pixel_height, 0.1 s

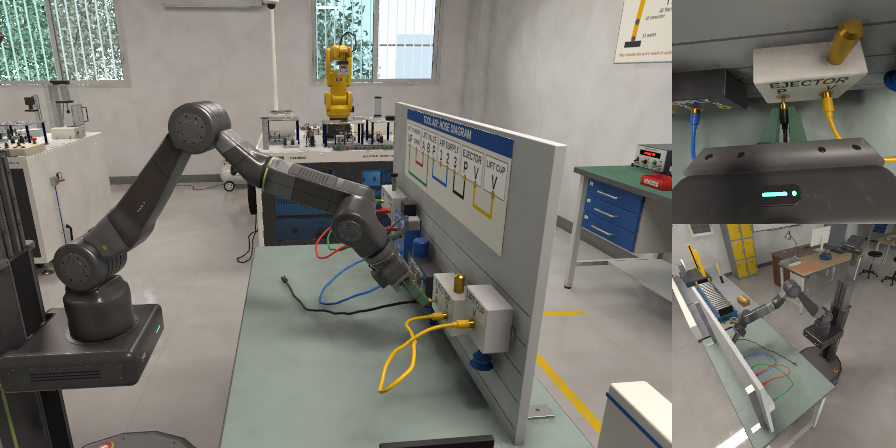R 175 446 889, 64 77 7, 11 0 -99, 12. Base. Camera 570, 0 31 95, 100 0 0

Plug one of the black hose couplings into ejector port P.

R423297124500500499488 B500500500
